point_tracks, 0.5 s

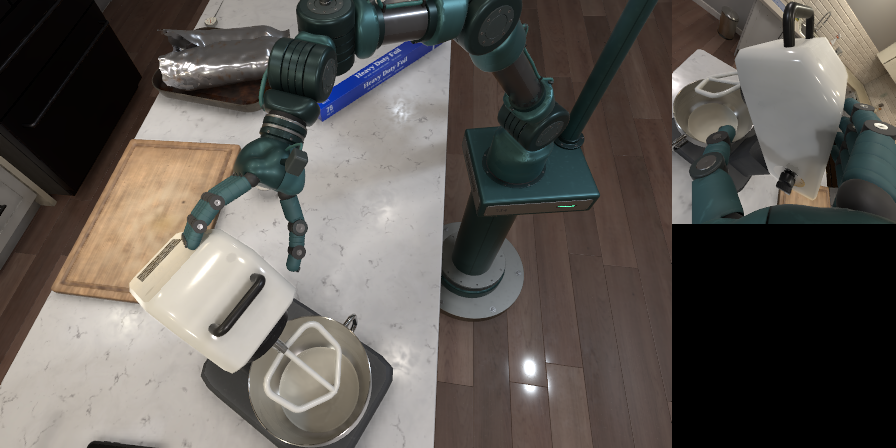R -118 31 544, -30 95 -1, -85 -27 -44, 124, tips 0 -71 144, 35 73 145, 12 72 145, -12 71 146, -35 71 146. Camera 1790, -10 -51 -85
0: (273.3, 160.3, 0.545)
1: (294.7, 259.0, 0.576)
2: (191.1, 231.9, 0.512)
3: (0.000, -0.071, 0.144)
4: (0.035, 0.073, 0.145)
5: (0.012, 0.072, 0.145)
6: (-0.012, 0.071, 0.146)
7: (-0.035, 0.071, 0.146)

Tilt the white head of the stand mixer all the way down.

0: (314.7, 189.5, 0.530)
1: (327.7, 271.8, 0.605)
2: (244.5, 274.1, 0.510)
4: (0.035, 0.065, 0.148)
5: (0.012, 0.066, 0.147)
6: (-0.012, 0.067, 0.147)
7: (-0.035, 0.067, 0.147)
